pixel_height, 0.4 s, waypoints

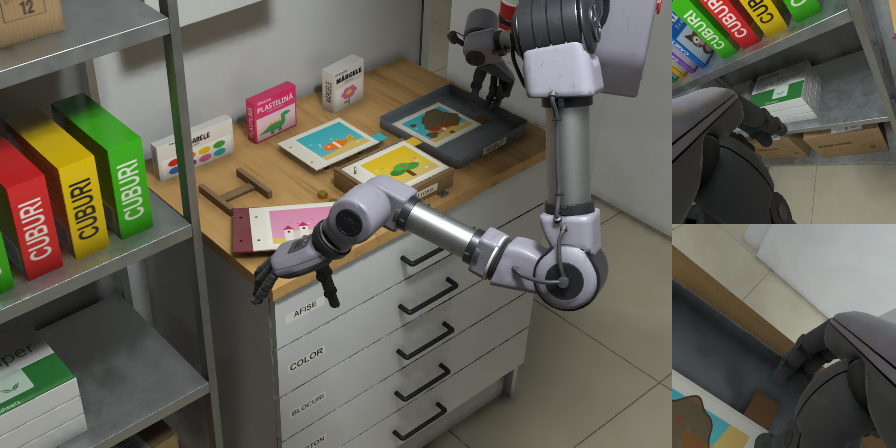R 349 1188 2102, -20 96 -18, 72 27 64, 46, tips 15 16 125, 23 77 126, 5 77 125, -11 40 66, -27 38 60. L -63 1060 1247, 0 100 0, 95 0 -31, 96, tips 15 12 123, 26 -105 124, 5 -106 125, -16 -106 122, -40 -102 103. Base. Camera 1239, 0 59 81, 100 0 0

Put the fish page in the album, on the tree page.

R470087100499500501499t500501500i500500500m500500500r500500500l500500500 L299293179 B500500500
